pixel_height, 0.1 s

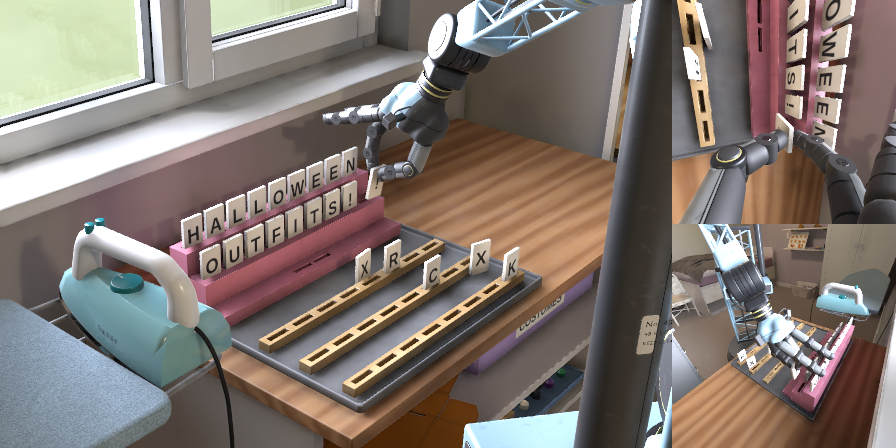R 95 676 1604, -40 88 24, -66 -46 60, 1, tips 0 -7 175, 30 127 155, 0 18 181, -30 127 155. Camera 823, 1 44 90, 100 -2 0

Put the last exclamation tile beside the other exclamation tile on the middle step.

R377166139501500500499t500509496i500501499m500490497r500501499
